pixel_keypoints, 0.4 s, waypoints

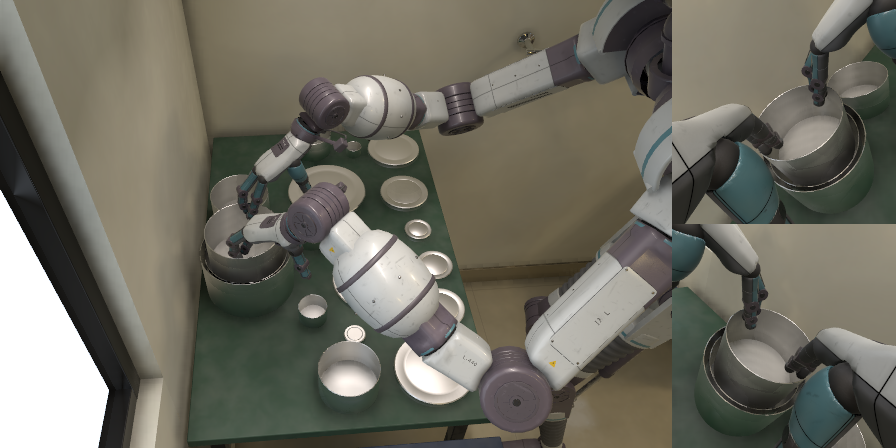R -126 -48 1369, 0 71 70, -93 25 -26, 119, tips 21 -14 152, 30 130 154, 7 132 154. L -129 77 1251, 0 65 76, 93 29 -25, 119, tips 21 14 152, 30 -130 154, 7 -132 154. Base. Camera 1141, 0 -69 -72

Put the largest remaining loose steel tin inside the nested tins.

R442436538474485535416505537t500500500i500500500m495495501 L434532538468600537409571534t500500500m494505501 B500500500
